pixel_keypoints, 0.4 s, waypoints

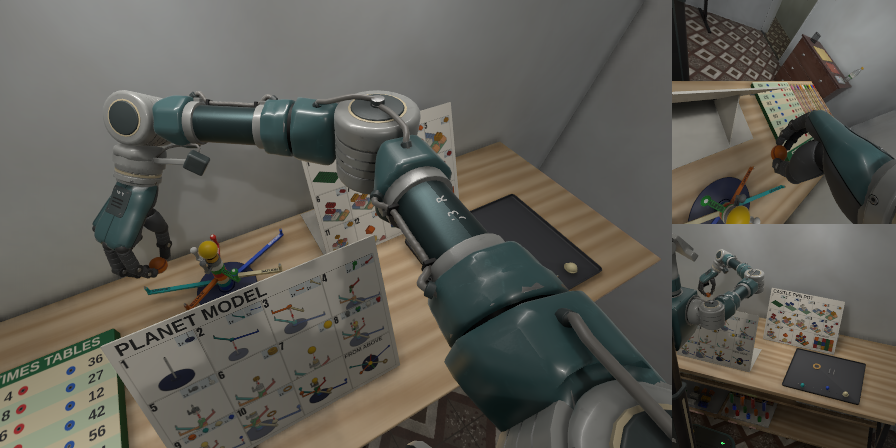R -295 60 529, 1 65 76, -44 69 -58, 19, tips 15 31 124, 23 65 125, 6 65 125, -9 41 58, -21 41 53. Base. Head -24 50. Camera 701, 0 -64 -77

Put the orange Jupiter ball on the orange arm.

R306538664341585629330601649t501505498i500497499m500498499r500500500l501499501 B500500500
